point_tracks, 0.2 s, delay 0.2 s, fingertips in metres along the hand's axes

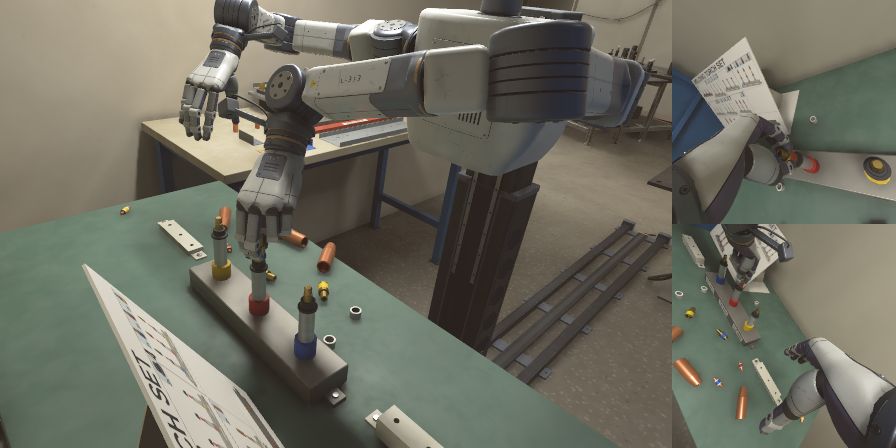R -227 -192 884, -7 88 48, -32 43 -84, 96, tips 15 -12 123, 21 106 124, 4 106 125, -13 107 122, -28 104 102. L -111 32 656, -7 87 48, 26 -45 85, 12, tips 16 -34 125, 23 -62 126, 6 -61 125, -9 -40 63, -21 -39 57. Base. Camera 502, 7 -88 -48
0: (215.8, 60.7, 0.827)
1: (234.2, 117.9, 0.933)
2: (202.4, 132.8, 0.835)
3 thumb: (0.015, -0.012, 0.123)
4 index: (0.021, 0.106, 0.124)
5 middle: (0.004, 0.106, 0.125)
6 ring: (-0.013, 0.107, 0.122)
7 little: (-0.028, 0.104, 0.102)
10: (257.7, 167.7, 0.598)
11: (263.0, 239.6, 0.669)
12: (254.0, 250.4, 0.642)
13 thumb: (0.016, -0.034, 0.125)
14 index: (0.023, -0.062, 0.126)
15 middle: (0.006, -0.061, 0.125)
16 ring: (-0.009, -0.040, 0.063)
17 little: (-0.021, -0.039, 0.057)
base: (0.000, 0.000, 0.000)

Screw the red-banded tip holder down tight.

0: (215.7, 60.7, 0.827)
1: (234.2, 117.9, 0.933)
2: (202.4, 132.8, 0.835)
10: (257.3, 168.0, 0.598)
11: (265.5, 244.2, 0.659)
12: (252.0, 246.4, 0.651)
13 thumb: (0.016, -0.047, 0.120)
14 index: (0.023, -0.057, 0.124)
15 middle: (0.006, -0.054, 0.123)
16 ring: (-0.009, -0.040, 0.058)
17 little: (-0.021, -0.040, 0.053)
